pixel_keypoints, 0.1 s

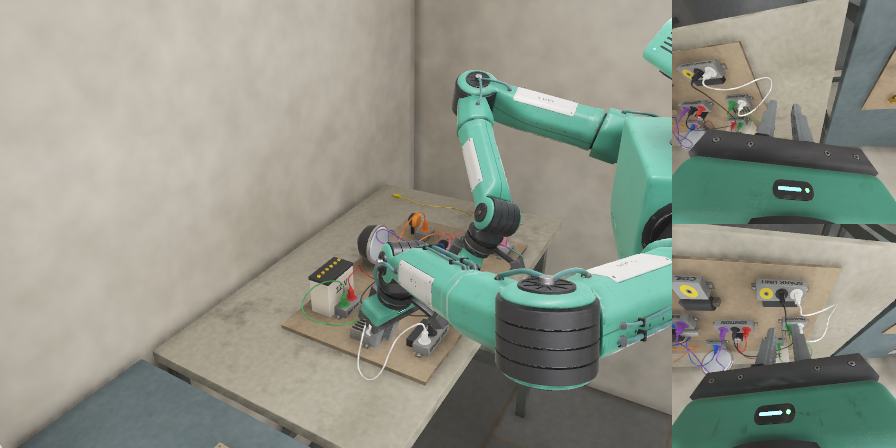R 246 141 1273, -37 74 55, -34 45 -83, 22. L 86 215 1093, -14 72 67, -79 33 -52, 22. Base. Camera 1740, -6 -89 -46

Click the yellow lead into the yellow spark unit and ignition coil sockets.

R637536499 L557608499 B494488501
